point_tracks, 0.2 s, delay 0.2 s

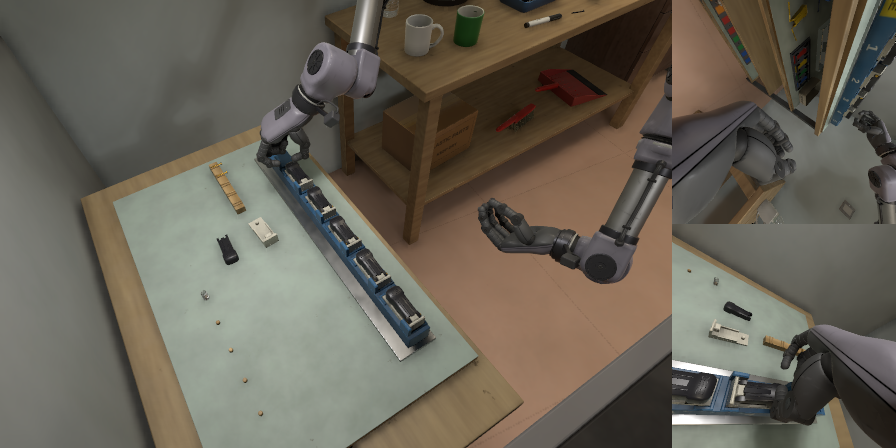R -106 -128 893, 3 62 78, -99 14 -8, 12, tips 15 27 108, 22 64 109, 5 43 74, -11 40 65, -27 38 59. L 308 -32 854, -59 -79 15, 46 -49 -74, 10, tips 15 -34 124, 22 -59 125, 5 -59 125, -12 -60 122, -31 -61 110. Base. Camera 707, -5 -62 -78
0: (276.8, 115.0, 0.799)
1: (292.2, 161.0, 0.894)
2: (276.9, 163.0, 0.892)
3: (0.015, 0.027, 0.108)
4: (0.022, 0.064, 0.109)
5: (0.005, 0.043, 0.074)
6: (-0.011, 0.040, 0.065)
7: (-0.027, 0.038, 0.059)
10: (528.2, 255.0, 0.836)
11: (494.1, 203.2, 0.843)
12: (483.3, 210.8, 0.865)
13: (0.015, -0.034, 0.124)
14: (0.022, -0.059, 0.125)
15: (0.005, -0.059, 0.125)
16: (-0.012, -0.060, 0.122)
17: (-0.031, -0.061, 0.110)
base: (0.000, 0.000, 0.000)

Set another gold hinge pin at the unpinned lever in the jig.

0: (246.2, 110.3, 0.820)
1: (258.9, 158.9, 0.910)
2: (249.2, 154.6, 0.918)
3: (0.016, 0.031, 0.108)
4: (0.022, 0.059, 0.109)
6: (-0.011, 0.040, 0.066)
7: (-0.027, 0.038, 0.060)
10: (528.4, 255.3, 0.835)
11: (494.3, 203.5, 0.842)
12: (483.5, 211.1, 0.864)
13: (0.015, -0.035, 0.124)
